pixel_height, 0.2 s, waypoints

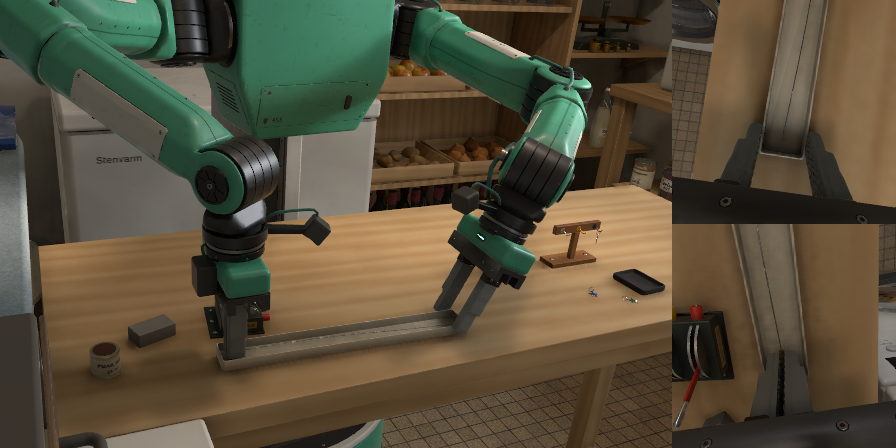R -87 450 679, 0 100 1, 39 1 -92, 3. L 184 453 784, -40 90 -16, -36 0 93, 39. Camera 473, 3 39 92, 100 -7 0

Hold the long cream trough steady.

R234346018500500500497 L452312020500500500494
